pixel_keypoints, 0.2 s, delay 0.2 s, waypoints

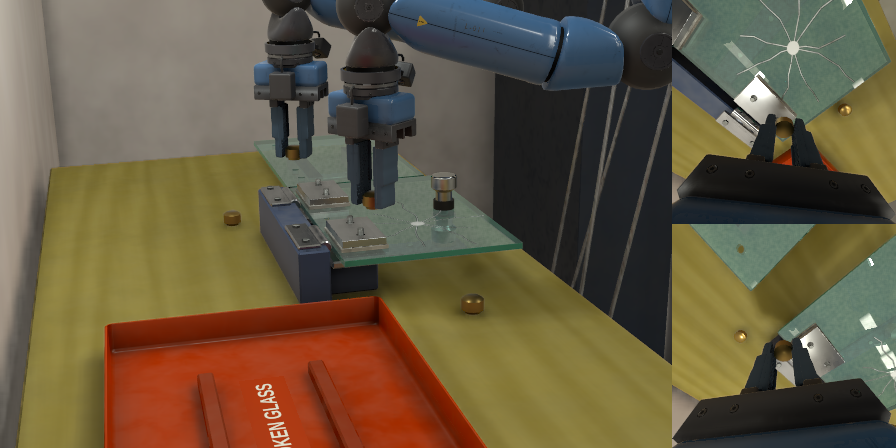R -60 -109 1493, 3 95 30, 95 6 -29, 25. L 44 -35 1240, 3 96 29, 77 17 -62, 25. Base. Camera 454, -3 -96 -30

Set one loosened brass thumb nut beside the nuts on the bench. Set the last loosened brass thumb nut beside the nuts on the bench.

R443258511437381511456382511 L549311479560466481540459478 B500501500
